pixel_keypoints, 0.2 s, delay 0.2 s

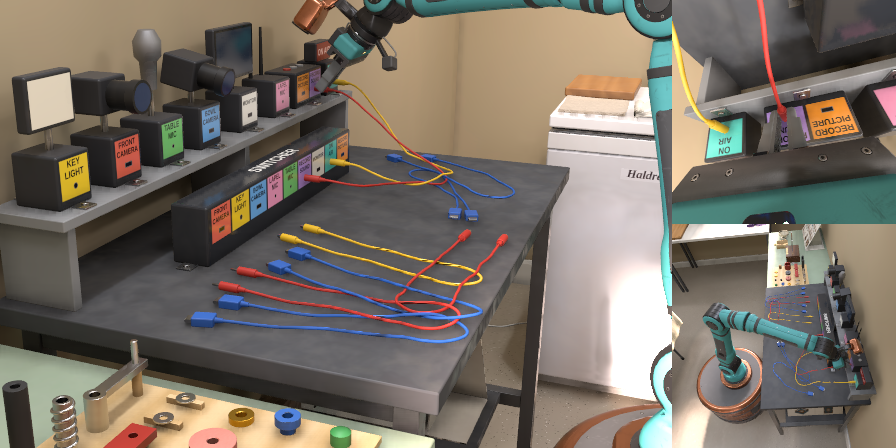R -24 -282 1778, -58 66 47, -38 29 -88, 10. Camera 463, 1 -95 -32

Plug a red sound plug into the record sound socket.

R523223500492288503484293497
